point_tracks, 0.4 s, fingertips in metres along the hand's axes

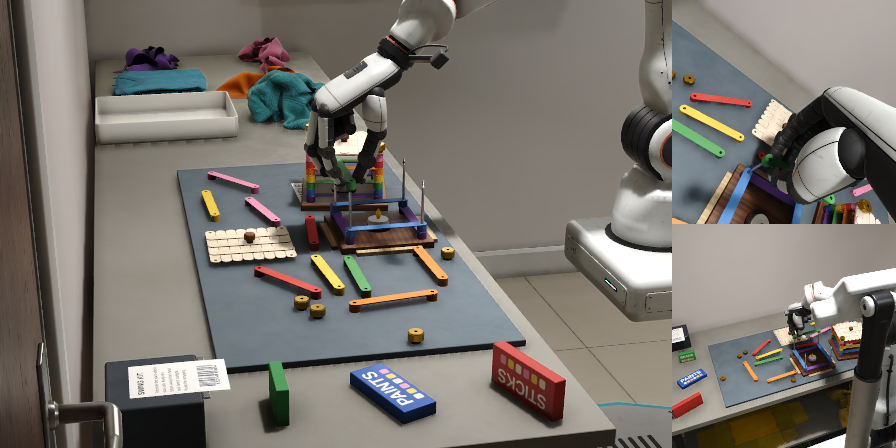R 20 -83 1815, 0 93 37, -98 7 -20, 12, tips 22 50 176, 34 83 178, 9 83 178, -14 61 79, -32 60 72. Base. Camera 711, 0 -93 -36
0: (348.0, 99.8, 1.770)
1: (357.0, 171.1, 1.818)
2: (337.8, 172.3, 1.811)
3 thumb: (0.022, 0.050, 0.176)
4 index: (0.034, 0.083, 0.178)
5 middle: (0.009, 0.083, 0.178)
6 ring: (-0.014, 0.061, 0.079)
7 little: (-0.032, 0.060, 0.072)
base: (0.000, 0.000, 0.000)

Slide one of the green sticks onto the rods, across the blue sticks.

0: (348.1, 128.8, 1.788)
1: (353.5, 198.9, 1.834)
2: (341.5, 199.7, 1.830)
3 thumb: (0.023, 0.060, 0.173)
4 index: (0.033, 0.077, 0.176)
5 middle: (0.009, 0.079, 0.176)
7 little: (-0.031, 0.060, 0.073)
